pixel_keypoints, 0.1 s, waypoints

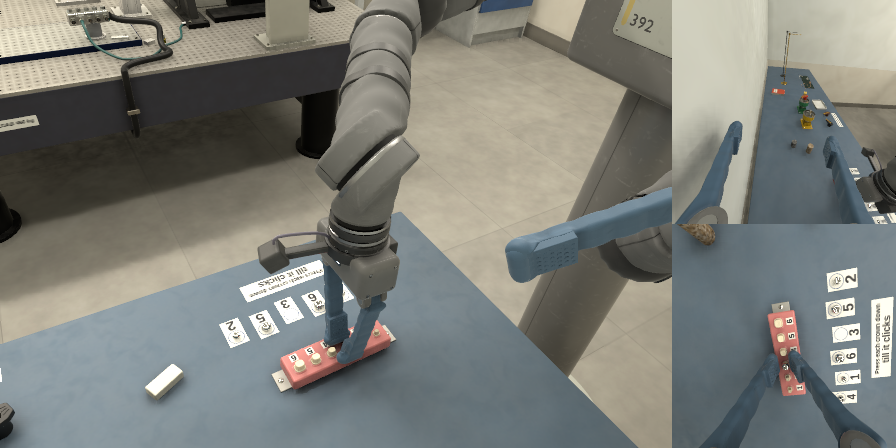R 10 145 637, -8 81 58, -50 -53 68, 15. L 143 62 271, -86 51 -4, -38 -58 72, 124. Camera 558, 6 -76 -65

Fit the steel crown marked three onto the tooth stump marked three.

R520562486515686494500650497 L905502500
